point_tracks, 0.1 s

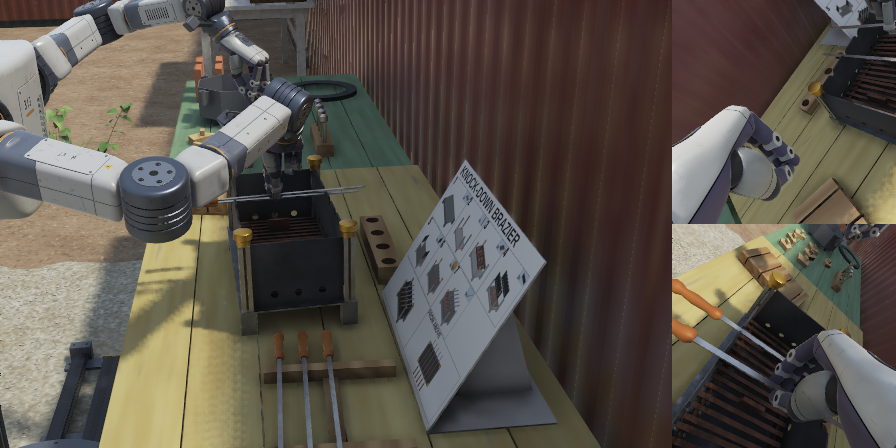R -114 -61 1521, 2 92 39, -18 -38 91, 3, tips 15 38 125, 24 55 126, 6 56 126, -10 42 58, -22 41 52. L -188 -281 1778, 2 92 39, -95 -11 29, 0, tips 13 -43 121, 23 -49 125, 5 -50 125, -10 -42 60, -21 -40 55. Base. Camera 732, -2 -92 -39
0: (271.8, 129.6, 1.474)
1: (275.4, 193.0, 1.511)
2: (274.1, 188.8, 1.532)
3: (0.015, 0.038, 0.125)
4: (0.024, 0.055, 0.126)
5: (0.006, 0.056, 0.126)
6: (-0.010, 0.042, 0.058)
7: (-0.022, 0.041, 0.052)
10: (246.6, 40.7, 1.731)
11: (245.7, 95.2, 1.781)
12: (254.1, 95.8, 1.775)
13: (0.013, -0.043, 0.121)
14: (0.023, -0.049, 0.125)
15: (0.005, -0.050, 0.125)
16: (-0.010, -0.042, 0.060)
17: (-0.021, -0.040, 0.055)
base: (0.000, 0.000, 0.000)

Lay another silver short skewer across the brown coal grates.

0: (271.9, 130.7, 1.475)
1: (275.4, 193.7, 1.514)
2: (274.2, 190.0, 1.532)
3: (0.016, 0.047, 0.122)
4: (0.023, 0.050, 0.124)
5: (0.006, 0.051, 0.124)
6: (-0.010, 0.042, 0.057)
7: (-0.021, 0.040, 0.053)
10: (246.5, 40.6, 1.731)
11: (245.6, 95.2, 1.781)
12: (254.0, 95.7, 1.775)
13: (0.014, -0.042, 0.121)
15: (0.005, -0.049, 0.125)
17: (-0.021, -0.040, 0.054)
